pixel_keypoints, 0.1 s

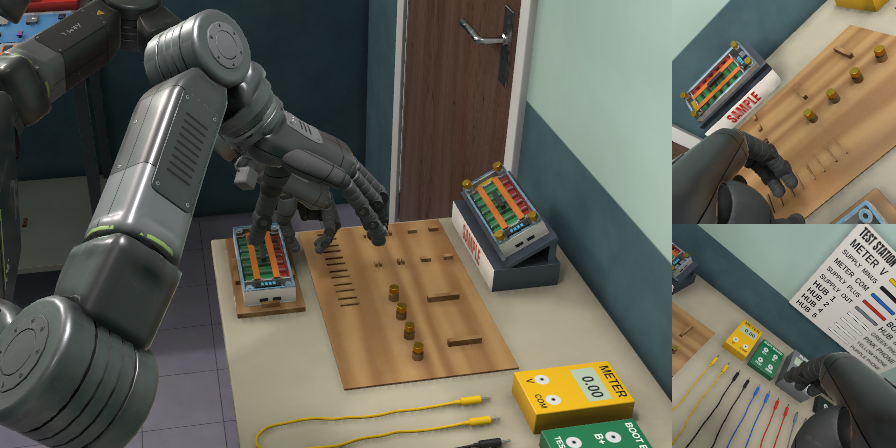R -22 5 952, 0 85 52, 98 -10 16, 96, tips 15 -12 123, 21 106 124, 4 106 125, -13 107 122, -28 104 102. L -44 30 1457, 1 85 53, -100 5 -7, 22, tips 15 -29 125, 24 -65 125, 6 -65 125, -10 -40 66, -21 -39 60. Base. Camera 856, 0 -85 -52

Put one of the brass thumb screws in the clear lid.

R477345500421514500533498500 L508436489492539490523538488i500500500m500500500r500500500l500500500 B500500500
